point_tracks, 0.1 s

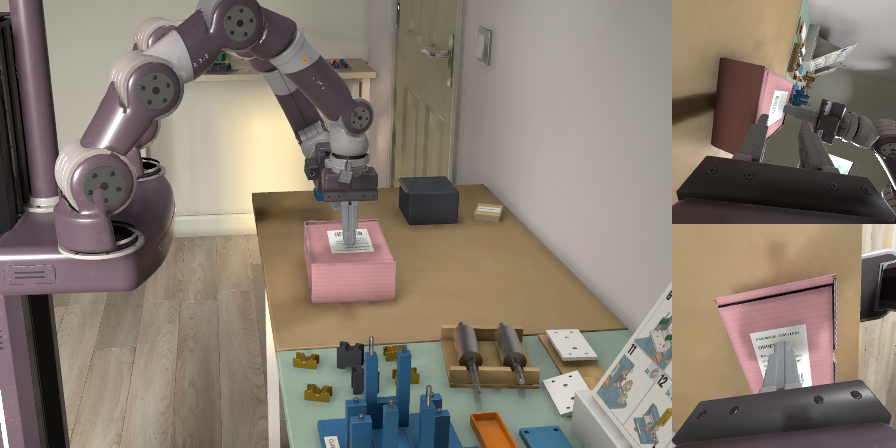R 24 21 1543, 0 94 34, -100 3 -9, 0. L 9 -57 1675, 26 60 -75, 9 -79 -60, 43. Base. Camera 646, 1 -94 -34
0: (348.7, 170.9, 1.502)
1: (353.7, 234.6, 1.544)
2: (342.7, 235.0, 1.542)
10: (324.1, 160.3, 1.765)
11: (341.0, 180.5, 1.656)
12: (338.2, 206.6, 1.694)
base: (0.000, 0.000, 0.000)

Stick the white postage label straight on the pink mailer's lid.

0: (347.1, 166.3, 1.524)
1: (352.1, 229.3, 1.566)
2: (341.3, 229.7, 1.564)
10: (313.8, 149.1, 1.790)
11: (339.7, 163.7, 1.682)
12: (334.4, 196.8, 1.729)
